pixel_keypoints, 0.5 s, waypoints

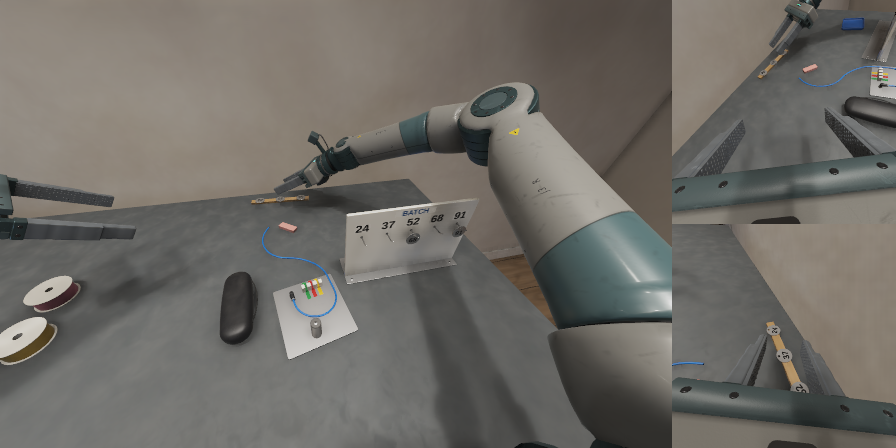R -175 -129 747, -82 25 51, 29 -60 75, 54. L -429 -17 433, 48 10 87, 76 46 -47, 128. Camera 441, 0 -78 -63

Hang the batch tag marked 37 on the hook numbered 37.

R471421502440449506451434504 L170470499291513500269462499
